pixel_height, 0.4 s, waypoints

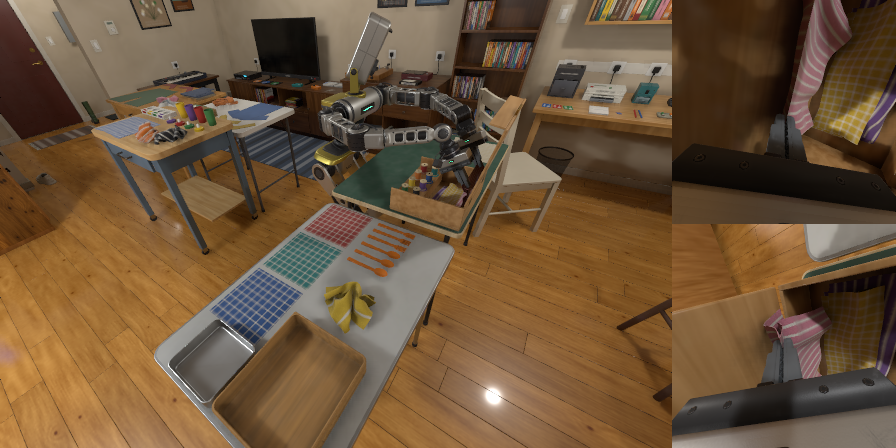R 436 567 879, 47 82 -33, -67 57 47, 2. L 538 568 1021, 35 81 -47, -67 57 48, 2. Base. Camera 728, -4 63 77, 100 7 0

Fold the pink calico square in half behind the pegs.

R464186147500500500501 L476167146500500500498
